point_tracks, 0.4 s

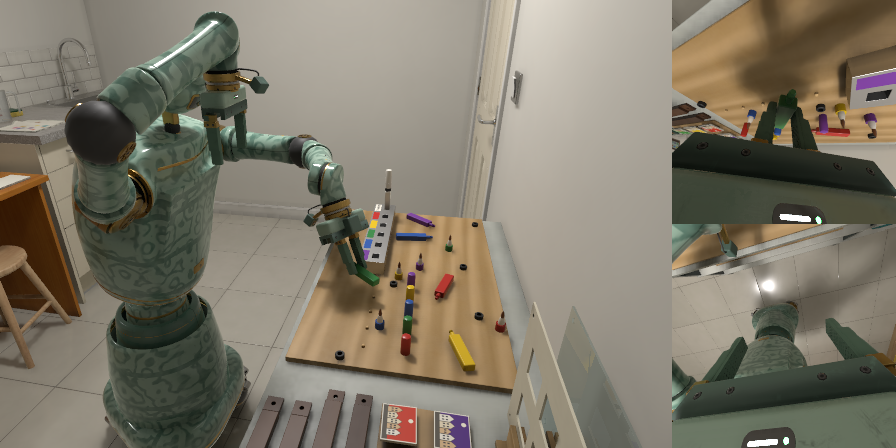R -216 -151 892, 0 90 43, -20 43 -88, 110. L 47 96 984, 33 94 6, 73 -30 62, 21. Base. Camera 590, -1 -90 -43
0: (222.5, 88.1, 0.840)
1: (241.6, 140.6, 0.949)
2: (215.3, 158.3, 0.834)
10: (338.2, 215.6, 0.976)
11: (362.2, 262.5, 0.997)
12: (349.4, 269.1, 0.971)
base: (0.000, 0.000, 0.000)

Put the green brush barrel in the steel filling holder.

0: (222.5, 88.0, 0.840)
1: (241.6, 140.5, 0.949)
2: (215.3, 158.2, 0.834)
10: (348.4, 202.2, 0.981)
11: (363.8, 251.9, 1.006)
12: (349.3, 255.9, 0.990)
base: (0.000, 0.000, 0.001)
